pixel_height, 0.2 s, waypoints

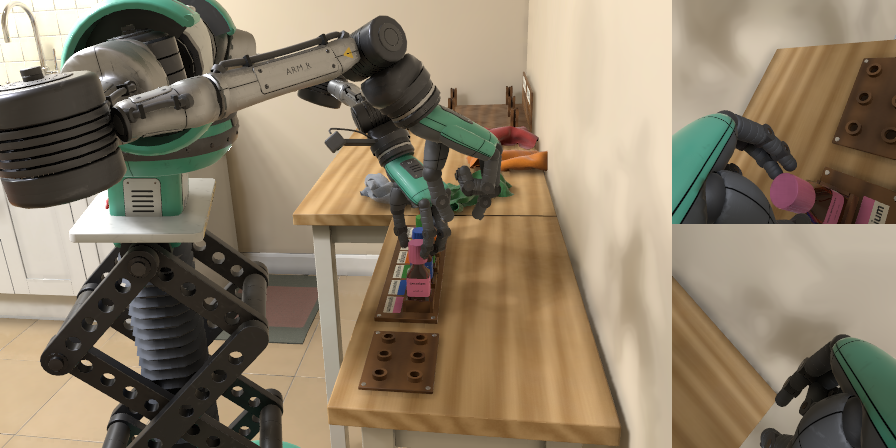R 133 271 737, 0 100 1, 100 0 10, 11, tips 15 29 124, 15 65 126, 6 44 74, -10 40 66, -21 39 60. L 100 408 963, -1 100 0, -62 -1 78, 37, tips 15 -21 124, 24 -73 125, 6 -73 125, -10 -40 66, -22 -40 59. Camera 524, -2 35 93, 100 7 0

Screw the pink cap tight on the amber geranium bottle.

R462209253500500500499t500500500i499500499m500500500r500500500l500500499 L416243117501446499496t500498500i500503500m500504500r500500500l500500499
